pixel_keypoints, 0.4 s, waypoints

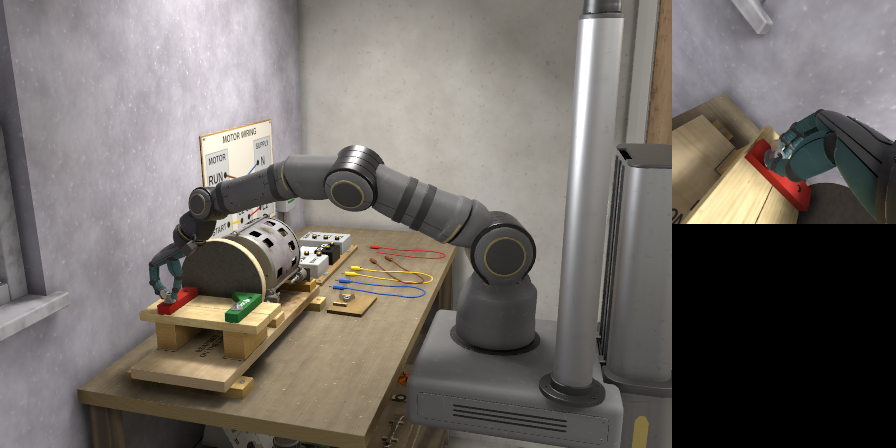R -335 140 1283, 4 95 30, -96 -5 29, 8, tips 13 29 104, 18 51 104, 4 49 105. Base. Camera 612, -2 -97 -26

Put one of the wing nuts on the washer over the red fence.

R325518500340604498327600502t500498500i500501500m500501500 B500500500
